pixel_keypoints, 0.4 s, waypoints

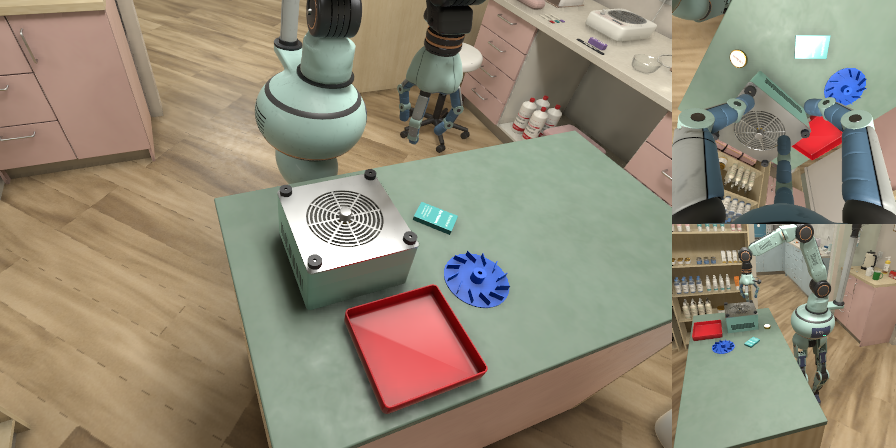R 159 -182 754, -7 67 74, 54 65 -53, 61, tips 0 -46 147, 30 17 147, -30 17 147. Base. Camera 1560, 7 -67 -74

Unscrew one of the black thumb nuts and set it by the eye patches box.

R565317429556394435548421440t500521500i492495500m508495500 B500500500
